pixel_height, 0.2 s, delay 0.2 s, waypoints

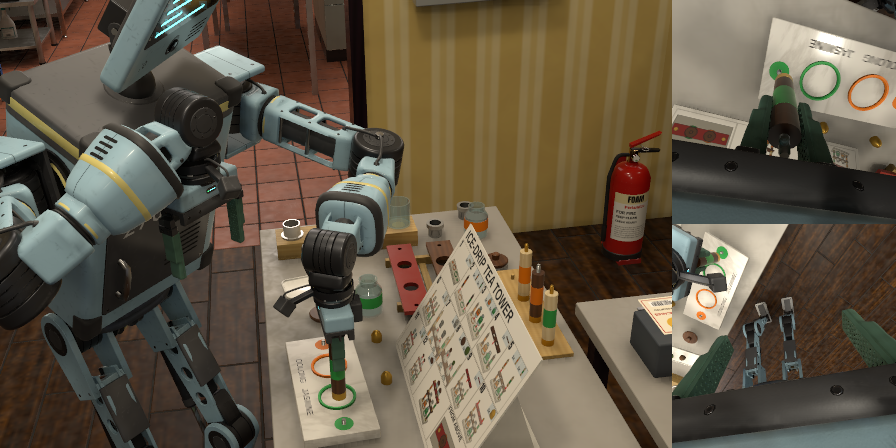R -220 621 1069, 0 100 0, -61 0 -80, 110. L -48 891 1155, 0 100 0, -18 0 98, 24. Base. Camera 1055, -3 48 88, 100 6 0

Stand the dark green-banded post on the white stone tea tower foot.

R208250434500500500500 L335364157500494500490 B500500500
